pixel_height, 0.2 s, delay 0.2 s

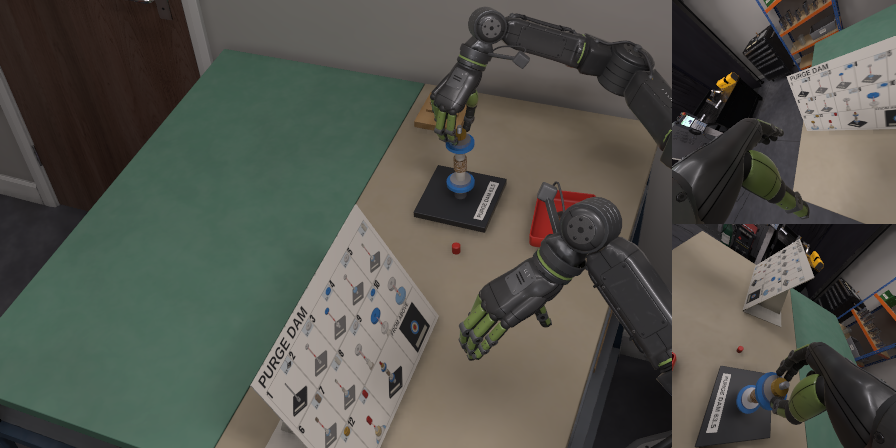R 120 1263 1509, 0 100 0, -72 0 -69, 30, tips 14 24 124, 24 69 125, 6 69 126, -10 41 65, -21 39 59. L 131 1095 861, 0 100 0, 98 0 21, 96, tips 15 12 123, 21 -106 124, 4 -106 125, -13 -107 122, -28 -104 102. Base. Camera 1459, -7 70 71, 99 10 0

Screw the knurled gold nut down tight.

R457132196499425500499t500500500i500500500m500500500r500500499l500500500 L505329364 B500500500
